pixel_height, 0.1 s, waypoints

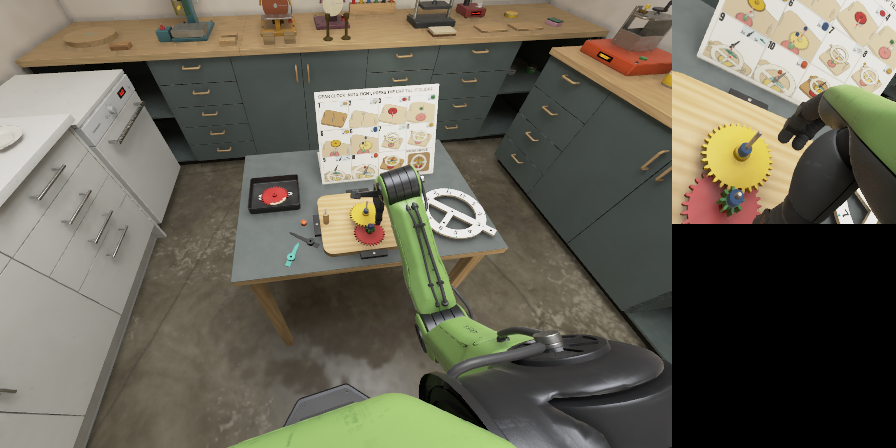R 117 542 476, 0 100 3, 11 -3 99, 72, tips 15 3 124, 24 89 125, 6 92 125, -10 40 66. Base. Camera 669, 0 79 61, 100 0 0

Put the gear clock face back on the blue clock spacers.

R394204117500514500471t500516500i500485500m500484500r500500500 B500500500
